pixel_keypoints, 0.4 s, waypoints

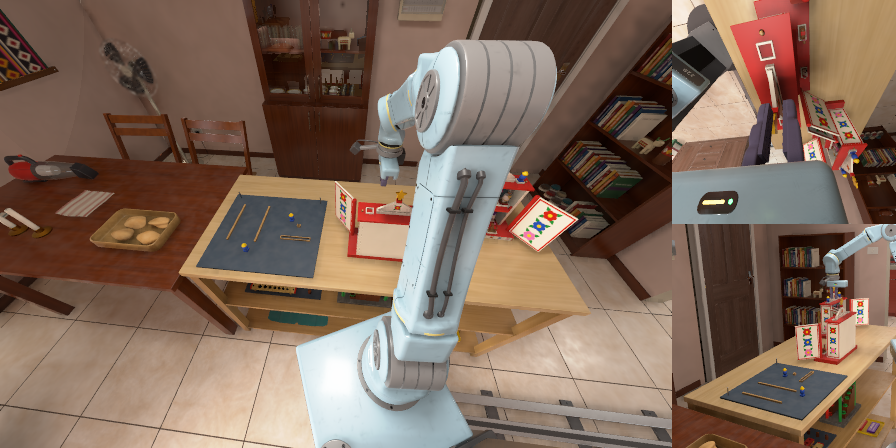R 142 -137 672, 0 65 76, 6 -76 65, 13. Base. Head -19 49. Camera 770, 0 -66 -76

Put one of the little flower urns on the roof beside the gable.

R529379560525437552524426551 B500500500
